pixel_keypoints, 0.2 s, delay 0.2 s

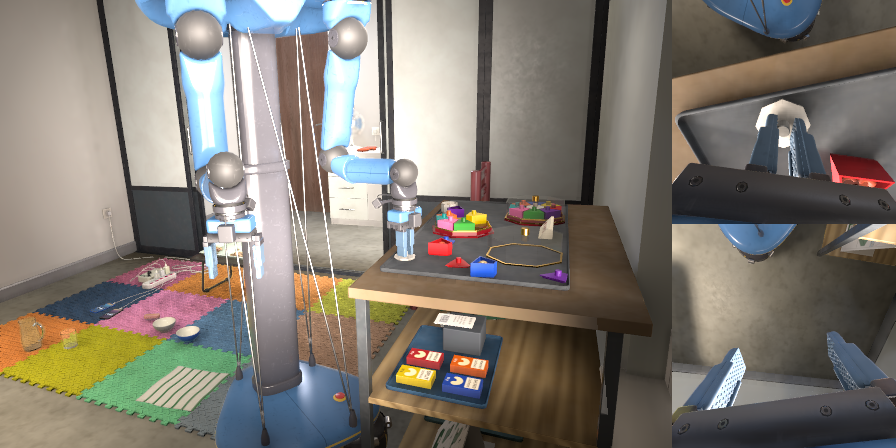R -217 104 1059, 5 97 25, 99 -2 -11, 94. L 196 76 1375, 5 97 25, 73 -20 65, 17. Base. Camera 1268, -5 -97 -25

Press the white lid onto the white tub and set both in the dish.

R395490500 L567475499570535495565538503 B500500500
